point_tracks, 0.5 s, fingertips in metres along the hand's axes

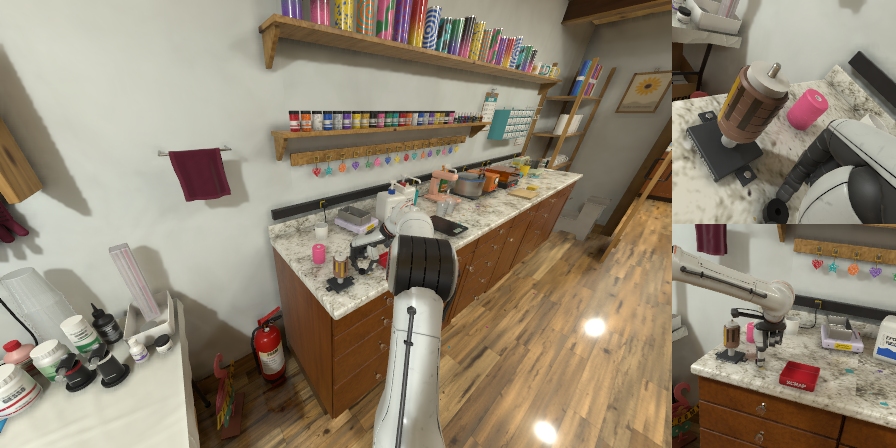R 108 183 916, 0 90 44, -86 -22 45, 13, tips 22 43 176, 22 90 178, 9 64 89, -15 61 79, -31 59 72. Base. Camera 599, 0 -89 -45
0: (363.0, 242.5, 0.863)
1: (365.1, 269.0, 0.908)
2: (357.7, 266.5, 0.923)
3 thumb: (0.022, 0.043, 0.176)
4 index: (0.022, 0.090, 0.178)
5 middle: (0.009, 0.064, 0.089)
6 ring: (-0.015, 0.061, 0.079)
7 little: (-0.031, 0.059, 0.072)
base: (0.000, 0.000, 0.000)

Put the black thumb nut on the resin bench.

0: (363.0, 242.4, 0.863)
1: (365.5, 269.0, 0.907)
2: (357.4, 266.3, 0.924)
3 thumb: (0.021, 0.041, 0.176)
4 index: (0.022, 0.092, 0.178)
7 little: (-0.030, 0.059, 0.072)
